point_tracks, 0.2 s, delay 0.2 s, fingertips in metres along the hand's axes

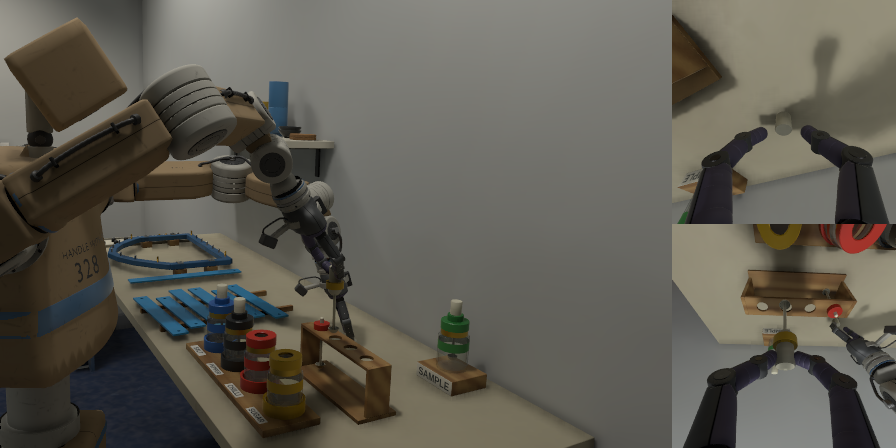R -3 81 1092, 43 79 44, -51 -20 84, 14, tips 0 -14 144, 0 17 145. L 27 239 1384, 26 94 21, -13 -18 97, 38, tips 0 28 146, 0 -27 147. Base. Camera 527, 4 -98 -18
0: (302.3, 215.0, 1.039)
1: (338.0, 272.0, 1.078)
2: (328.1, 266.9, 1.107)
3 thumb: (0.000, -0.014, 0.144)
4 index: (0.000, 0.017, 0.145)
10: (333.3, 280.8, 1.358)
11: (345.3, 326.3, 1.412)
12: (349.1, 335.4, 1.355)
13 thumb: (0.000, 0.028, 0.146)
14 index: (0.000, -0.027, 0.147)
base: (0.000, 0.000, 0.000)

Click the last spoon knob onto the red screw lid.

0: (302.6, 215.2, 1.039)
1: (336.3, 271.1, 1.084)
2: (330.5, 268.2, 1.101)
3 thumb: (0.000, 0.024, 0.118)
4 index: (0.000, -0.037, 0.100)
10: (336.0, 290.2, 1.362)
11: (347.9, 335.1, 1.416)
12: (351.9, 344.7, 1.359)
